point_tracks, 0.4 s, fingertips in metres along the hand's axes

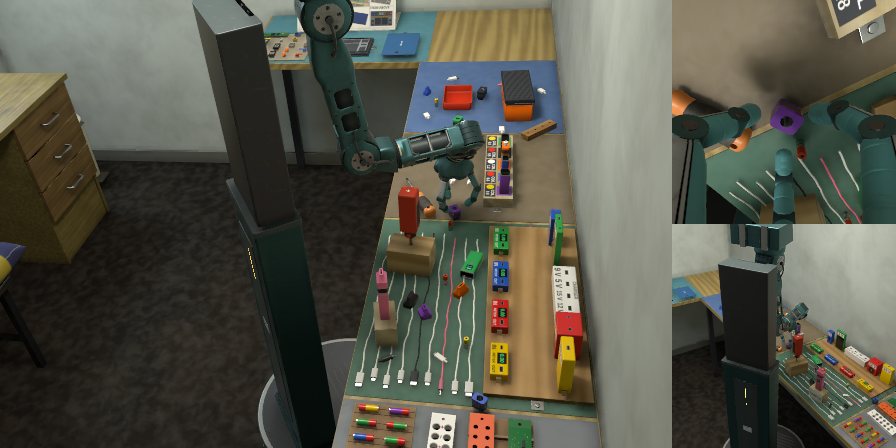R 310 -60 1824, 10 79 60, 35 54 -77, 51, tips 0 -33 153, 30 17 152, -30 17 152. Base. Camera 1148, -10 -79 -61
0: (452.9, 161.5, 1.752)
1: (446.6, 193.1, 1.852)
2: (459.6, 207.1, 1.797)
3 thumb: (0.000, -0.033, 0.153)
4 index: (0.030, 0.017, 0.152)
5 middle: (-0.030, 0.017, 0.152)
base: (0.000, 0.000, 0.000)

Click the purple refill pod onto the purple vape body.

0: (452.8, 169.3, 1.767)
1: (450.1, 204.1, 1.851)
2: (455.8, 210.4, 1.827)
3 thumb: (0.000, -0.021, 0.153)
4 index: (0.015, 0.009, 0.152)
5 middle: (-0.015, 0.009, 0.153)
